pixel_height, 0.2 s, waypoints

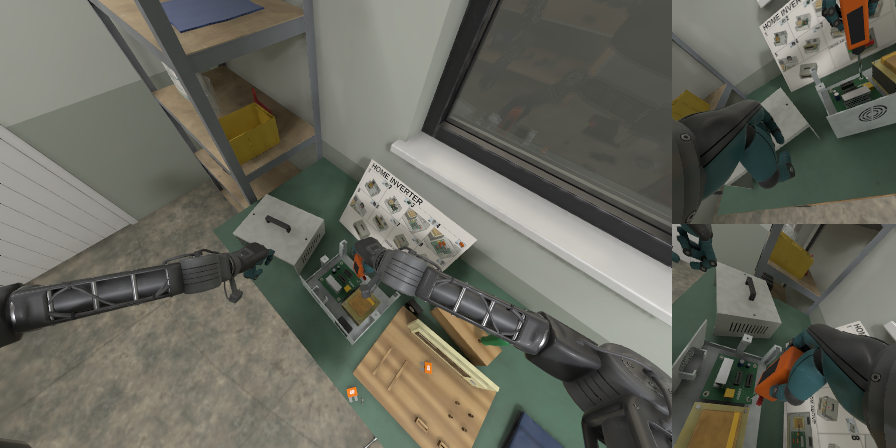R 78 624 241, 0 100 1, -40 -2 92, 36, tips 17 22 124, 22 72 126, 4 73 126, -13 62 121. L -220 655 238, -1 100 0, -52 0 -85, 6, tips 18 -32 106, 18 -62 108, 7 -43 74, -10 -40 66. Base. Head 11 59. Camera 828, 0 86 52, 100 0 0

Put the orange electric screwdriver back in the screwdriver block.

R362263202500500500484t506541483i498474492m500485495r501499500 L263267172500500500501t500500500i500500500m500500500r500500500 B500500500 E500500
